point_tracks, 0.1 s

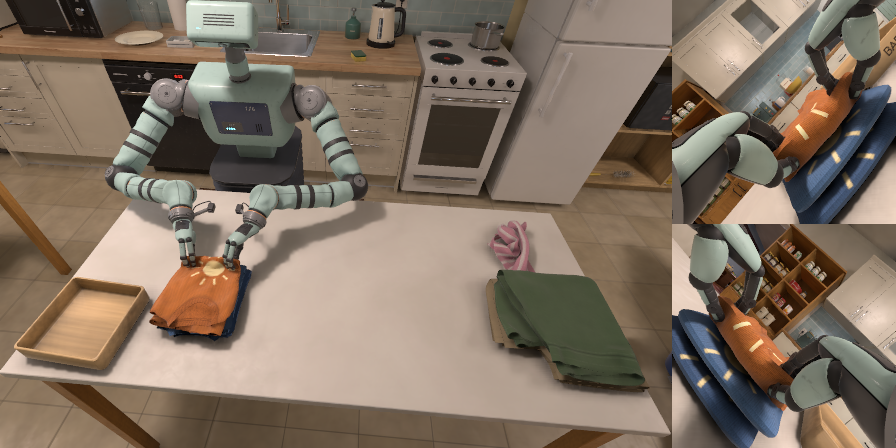R -386 101 928, 12 97 22, 23 19 -95, 3, tips 14 34 103, 18 49 106, 2 49 105. L -275 106 926, -21 95 23, 29 -16 94, 2, tips 16 -37 102, 19 -52 105, 4 -51 105. Base. Camera 1610, 2 -72 -70
0: (181.6, 217.1, 0.902)
1: (191.8, 259.4, 0.939)
2: (190.4, 261.8, 0.917)
3: (0.014, 0.034, 0.103)
4: (0.018, 0.049, 0.106)
5: (0.002, 0.049, 0.105)
10: (238.9, 220.1, 0.898)
11: (234.4, 261.7, 0.936)
12: (229.8, 263.9, 0.915)
13: (0.016, -0.037, 0.102)
14: (0.019, -0.052, 0.105)
15: (0.004, -0.051, 0.105)
base: (0.000, 0.000, 0.000)

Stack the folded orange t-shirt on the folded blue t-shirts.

0: (181.6, 216.7, 0.902)
1: (191.9, 258.6, 0.942)
2: (190.8, 261.0, 0.923)
4: (0.017, 0.047, 0.104)
5: (0.003, 0.049, 0.105)
10: (238.9, 219.4, 0.898)
11: (235.0, 260.7, 0.938)
12: (230.8, 262.9, 0.919)
13: (0.013, -0.031, 0.103)
14: (0.018, -0.049, 0.104)
15: (0.004, -0.052, 0.104)
